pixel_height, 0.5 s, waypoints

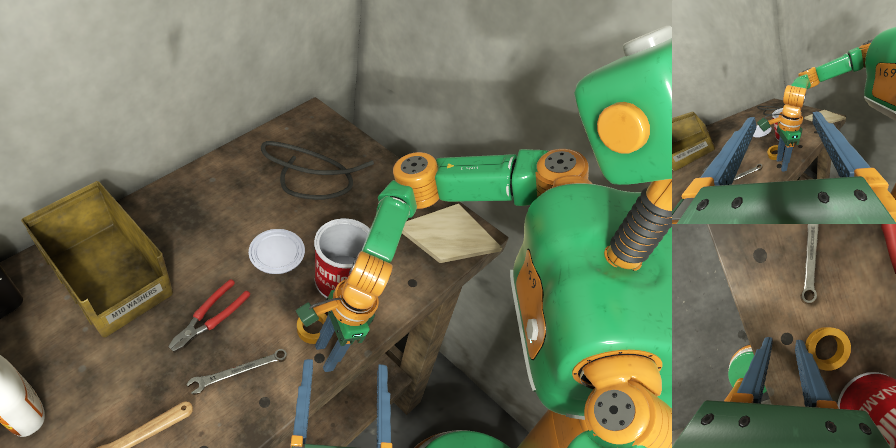R 10 888 455, -26 96 -7, -33 -2 94, 32. L 31 650 307, 6 7 100, 100 1 -6, 80. Camera 905, 2 76 64, 100 -3 0

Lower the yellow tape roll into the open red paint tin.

R325347037500500501500 L344373255500500500500
